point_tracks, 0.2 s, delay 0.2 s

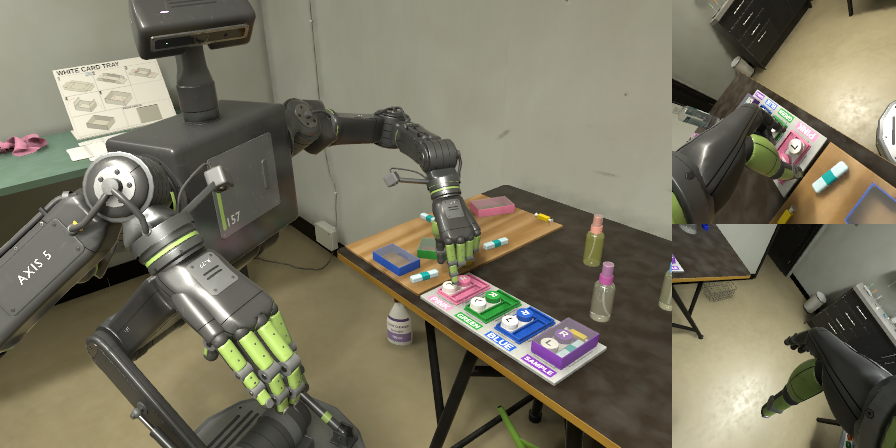R -88 151 552, 8 89 44, 84 17 -51, 96, tips 15 -12 123, 21 106 124, 4 106 125, -13 107 122, -28 104 102. L 222 86 1041, 8 89 44, -17 -43 89, 43, tips 15 -6 126, 15 -84 129, 6 -44 74, -10 -40 66, -21 -39 59. Base. Camera 620, -8 -89 -44
0: (231.5, 269.1, 0.499)
1: (210.9, 350.3, 0.582)
2: (295.4, 384.8, 0.523)
3: (0.015, -0.012, 0.123)
4: (0.021, 0.106, 0.124)
5: (0.004, 0.106, 0.125)
6: (-0.013, 0.107, 0.122)
7: (-0.028, 0.104, 0.102)
10: (448.0, 211.9, 0.987)
11: (441.8, 258.8, 1.069)
12: (453.2, 274.7, 1.013)
13: (0.015, -0.006, 0.126)
14: (0.015, -0.084, 0.129)
15: (0.006, -0.044, 0.074)
16: (-0.010, -0.040, 0.066)
17: (-0.021, -0.039, 0.059)
base: (0.000, 0.000, 0.000)

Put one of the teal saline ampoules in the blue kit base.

0: (231.6, 269.0, 0.500)
1: (211.0, 350.2, 0.582)
2: (295.5, 384.6, 0.523)
10: (434.3, 206.0, 1.012)
11: (440.8, 251.5, 1.092)
12: (427.9, 268.4, 1.038)
13: (0.015, -0.001, 0.124)
14: (0.015, -0.093, 0.125)
15: (0.007, -0.044, 0.075)
16: (-0.010, -0.041, 0.066)
17: (-0.021, -0.039, 0.060)
